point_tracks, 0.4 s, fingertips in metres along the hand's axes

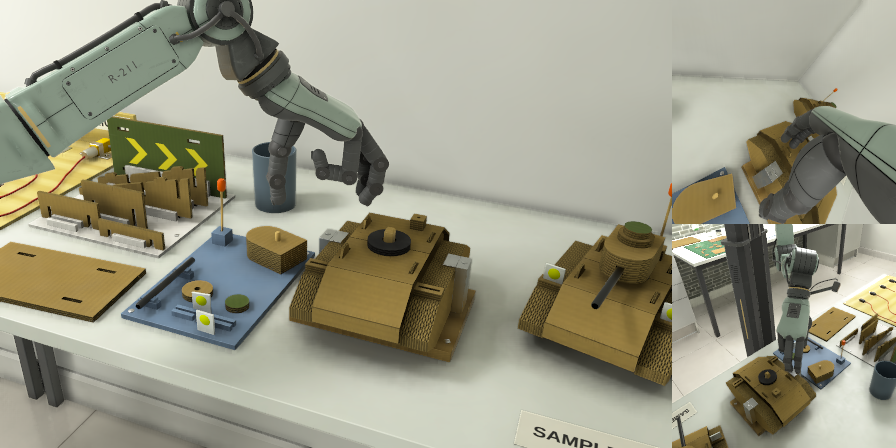R -18 -44 879, -2 88 47, 99 -5 13, 93, tips 19 0 149, 31 112 150, 9 113 150, -13 48 79. Camera 1354, 2 -88 -47
0: (321.9, 100.3, 0.823)
1: (277.3, 191.2, 0.872)
2: (363.7, 187.7, 0.886)
3 thumb: (0.019, 0.000, 0.149)
4 index: (0.031, 0.112, 0.150)
5 middle: (0.009, 0.113, 0.150)
6 ring: (-0.013, 0.048, 0.079)

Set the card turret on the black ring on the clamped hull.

0: (299.0, 102.9, 0.848)
1: (258.0, 185.7, 0.911)
2: (340.9, 193.1, 0.897)
4 index: (0.031, 0.112, 0.149)
